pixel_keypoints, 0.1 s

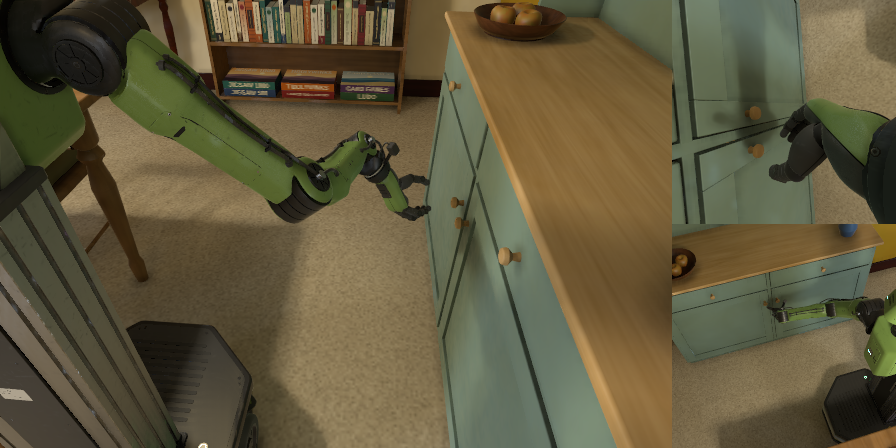R 220 -70 1061, 84 -5 55, 1 100 7, 48, tips 15 15 124, 21 78 125, 4 78 125, -12 79 122. Camera 1232, 0 -77 -64

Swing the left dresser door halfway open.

R550465509586440508586485508t500500500i500501500m500500500
